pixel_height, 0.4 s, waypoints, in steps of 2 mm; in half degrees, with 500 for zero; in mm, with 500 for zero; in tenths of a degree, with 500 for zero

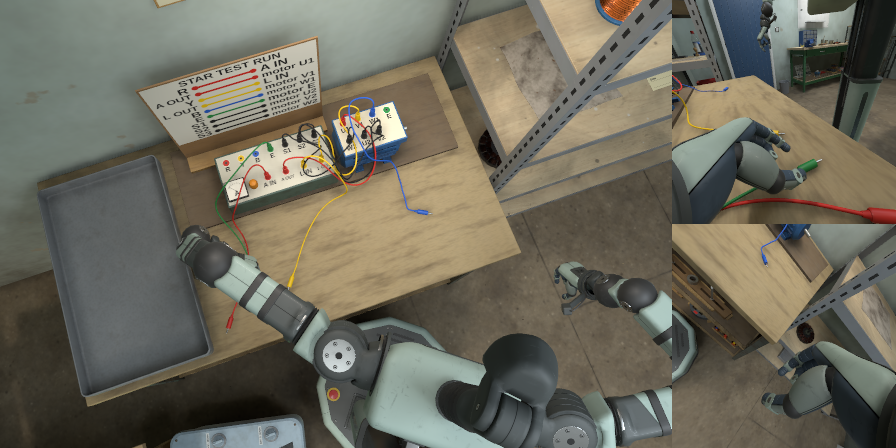R 548 1296 155, 7 94 -32, -22 33 92, 17, tips 13 18 104, 13 60 105, 5 36 63, -8 34 56. L -228 1400 169, 15 72 -67, -98 1 -21, 17, tips 13 -19 105, 13 -60 105, 6 -37 62, -8 -34 56. Base. Camera 2268, 0 97 24, 100 0 0

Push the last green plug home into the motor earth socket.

R560287486500500500501t500500500i500500500m501500500r500500500 L251287426499499500501t500500500i500500500m500500500r500500500
